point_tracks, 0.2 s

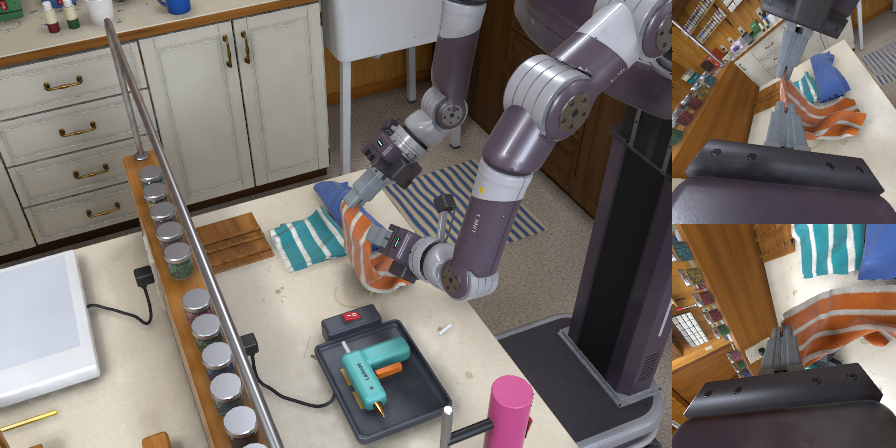R 32 -41 1304, -68 70 21, 63 41 66, 3. L 69 20 1234, -54 -24 80, 72 35 59, 3. Base. Camera 1780, -4 -76 -64
0: (400.7, 150.4, 1.278)
1: (349.0, 196.9, 1.296)
2: (356.9, 202.4, 1.311)
10: (422.2, 254.7, 1.137)
11: (380.9, 237.1, 1.240)
12: (371.5, 232.4, 1.227)
base: (0.000, 0.000, 0.000)

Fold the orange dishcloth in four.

0: (405.8, 142.5, 1.271)
1: (354.5, 189.9, 1.291)
2: (361.5, 194.8, 1.304)
10: (428.2, 247.5, 1.132)
11: (387.0, 229.4, 1.236)
12: (376.9, 224.5, 1.221)
